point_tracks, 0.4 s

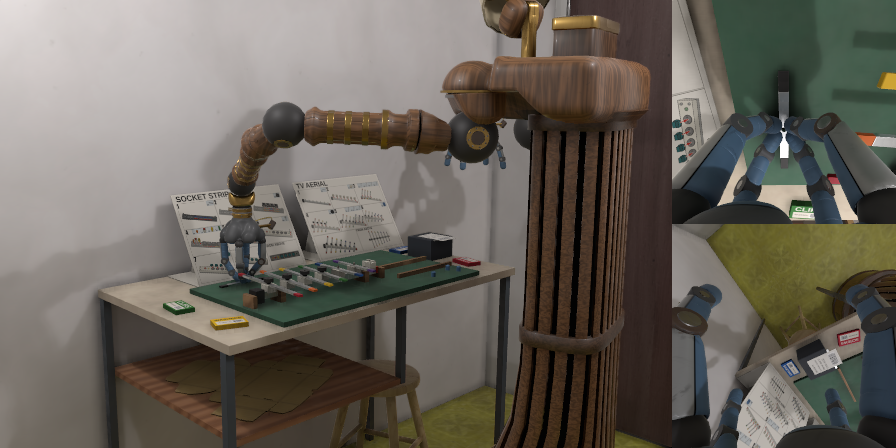R 516 -226 2759, 0 99 17, -54 14 -83, 195, tips 0 -110 179, 109 0 179, 0 109 179, -109 0 179. L -274 156 2198, 0 98 17, 100 1 -5, 8, tips 0 14 178, 15 -2 178, 3 -14 178, -14 3 178. Base. Camera 573, 0 -98 -17
0: (474.7, 129.7, 2.739)
1: (484.6, 160.1, 2.849)
2: (462.1, 164.5, 2.670)
3: (0.000, -0.110, 0.179)
4: (0.109, 0.000, 0.179)
5: (0.000, 0.109, 0.179)
6: (-0.109, 0.000, 0.179)
10: (241.6, 235.8, 2.177)
11: (247.1, 275.6, 2.197)
12: (237.7, 275.5, 2.198)
13: (0.000, 0.014, 0.178)
14: (0.015, -0.002, 0.178)
15: (0.003, -0.014, 0.178)
16: (-0.014, 0.003, 0.178)
base: (0.000, 0.000, 0.000)

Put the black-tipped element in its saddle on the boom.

0: (474.8, 129.7, 2.739)
1: (484.7, 160.0, 2.848)
2: (462.2, 164.5, 2.670)
10: (248.4, 214.5, 2.169)
11: (252.3, 254.8, 2.188)
12: (245.9, 254.4, 2.192)
13: (0.000, 0.009, 0.175)
14: (0.007, 0.000, 0.174)
15: (0.000, -0.006, 0.173)
16: (-0.006, 0.000, 0.173)
